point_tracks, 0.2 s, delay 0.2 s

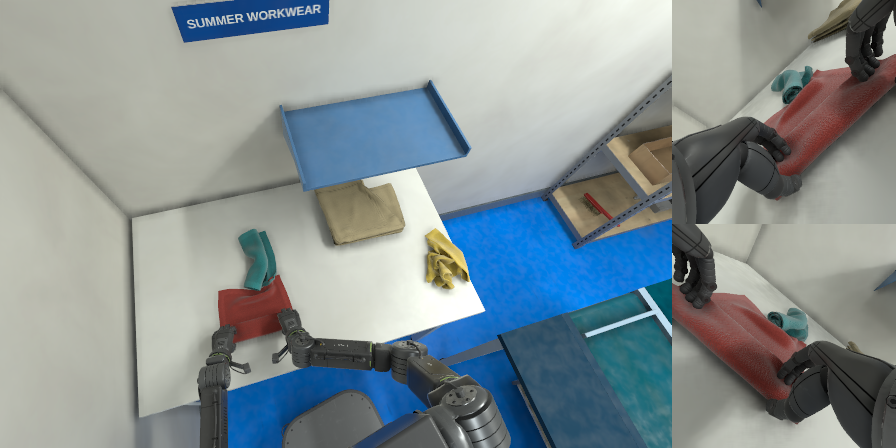R -173 336 1164, -21 35 91, -34 -90 27, 28, tips 13 19 105, 18 60 105, 4 60 105, -10 61 102, -23 64 92. L -333 374 1132, -3 31 95, 16 94 -30, 27, tips 13 -20 104, 18 -59 105, 3 -59 105, -11 -60 102, -23 -59 92. Base. Camera 1214, 6 -47 -88
0: (286.0, 320.0, 1.055)
1: (285.3, 330.6, 1.158)
2: (281.0, 316.6, 1.171)
3: (0.013, 0.019, 0.105)
4: (0.018, 0.060, 0.105)
5: (0.004, 0.060, 0.105)
6: (-0.010, 0.061, 0.102)
7: (-0.023, 0.064, 0.092)
10: (222.2, 338.3, 1.018)
11: (233.0, 345.8, 1.125)
12: (232.0, 330.8, 1.139)
13: (0.013, -0.020, 0.104)
14: (0.018, -0.059, 0.105)
15: (0.003, -0.059, 0.105)
16: (-0.011, -0.060, 0.102)
17: (-0.023, -0.059, 0.092)
base: (0.000, 0.000, 0.000)

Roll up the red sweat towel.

0: (285.2, 317.6, 1.058)
1: (283.6, 325.3, 1.164)
2: (281.3, 318.0, 1.171)
3: (0.013, 0.027, 0.105)
4: (0.018, 0.051, 0.106)
5: (0.004, 0.053, 0.106)
6: (-0.010, 0.053, 0.102)
7: (-0.023, 0.058, 0.092)
10: (222.3, 335.6, 1.021)
11: (232.9, 341.4, 1.129)
12: (232.1, 330.4, 1.140)
13: (0.013, -0.026, 0.105)
14: (0.018, -0.051, 0.105)
15: (0.003, -0.052, 0.106)
16: (-0.011, -0.053, 0.102)
17: (-0.023, -0.051, 0.092)
